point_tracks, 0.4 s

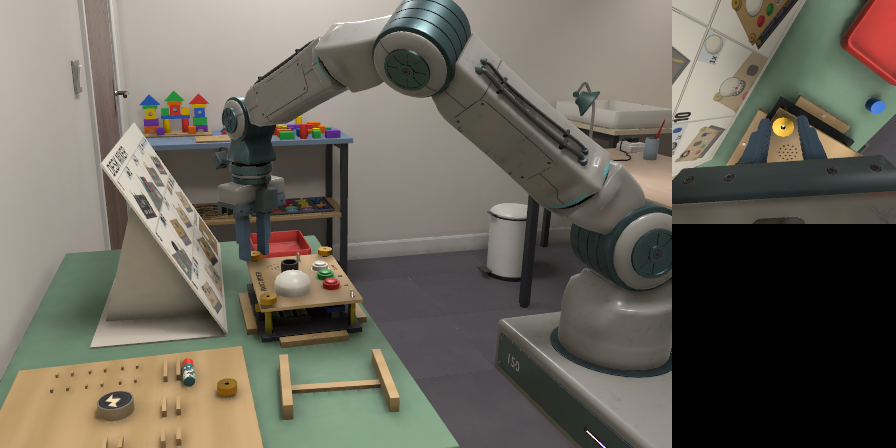R -139 45 1059, 0 96 29, 63 -22 74, 31. Base. Camera 423, 0 -96 -29
0: (250.7, 180.4, 1.024)
1: (241.9, 253.1, 1.040)
2: (264.0, 245.4, 1.078)
base: (0.000, 0.000, 0.000)

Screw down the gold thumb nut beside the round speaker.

0: (250.5, 180.7, 1.025)
1: (256.0, 254.3, 1.036)
2: (250.4, 244.9, 1.083)
